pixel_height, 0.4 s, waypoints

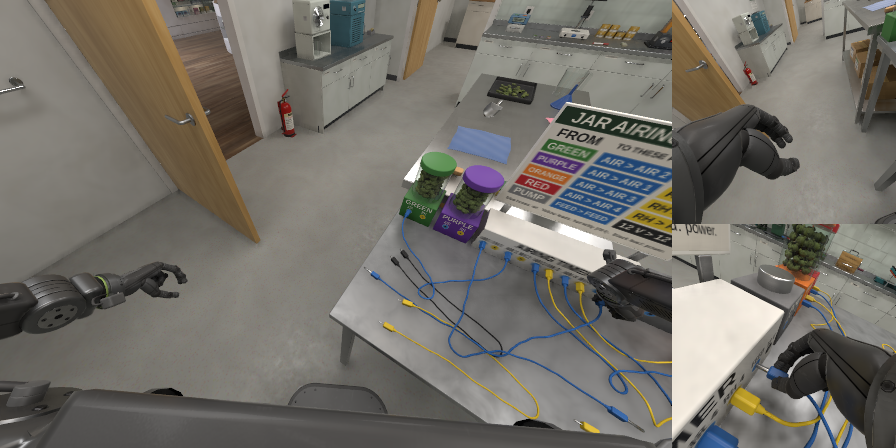R 727 604 232, 19 93 31, 86 0 -51, 8, tips 11 29 104, 19 49 105, 8 50 104, -9 36 47, -19 36 43. L -381 511 230, 37 93 1, 2 0 -100, 21, tips 12 -22 105, 20 -56 105, 6 -56 105, -8 -33 56, -18 -33 50. Base. Head 4 50. Camera 651, 0 77 64, 100 0 0

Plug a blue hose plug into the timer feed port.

R598297043505500497492t508544469i496477488m495479487r500500500l500500500 L177286140t500500500i500499500m500499500r500500500l500500499 B500500500
